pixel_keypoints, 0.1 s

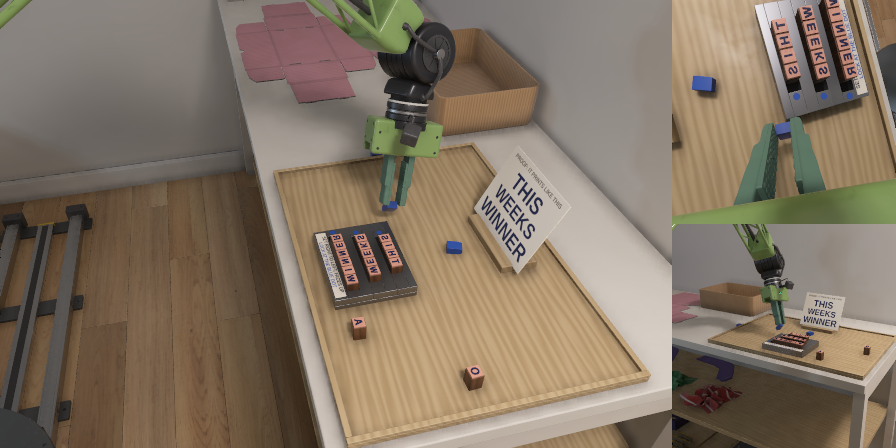R 90 -29 949, -13 95 28, -96 -4 -29, 16. Camera 651, -1 -76 -65

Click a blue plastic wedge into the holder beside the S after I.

R550368508558482478541482482
